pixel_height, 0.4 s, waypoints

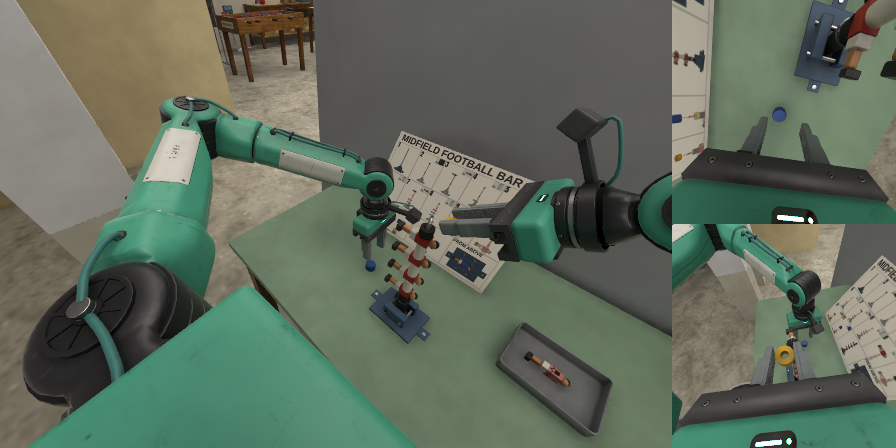R 172 254 272, -56 59 59, 72 -1 69, 27. L 98 514 443, 7 100 -7, -69 -1 -72, 48. Base. Camera 607, 0 69 72, 100 0 0

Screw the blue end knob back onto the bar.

R455220353500500500496 L372251068508500508500 B500500500
